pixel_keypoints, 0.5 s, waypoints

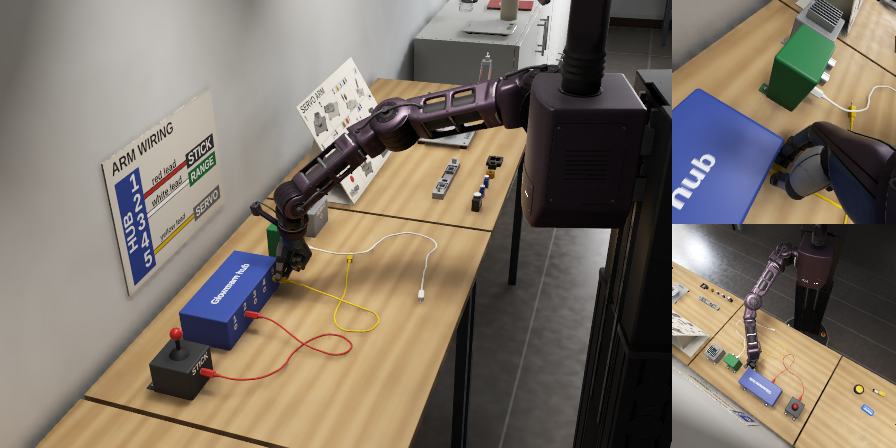R -122 116 1726, -33 94 9, 38 4 92, 7, tips 12 30 104, 21 49 105, 9 50 105, -9 36 47, -19 35 42. Base. Camera 1003, -4 -87 -50

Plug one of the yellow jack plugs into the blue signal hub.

R461500500441577498447576502t499496500i496505500m499505500r500499500l500500500 B500500500
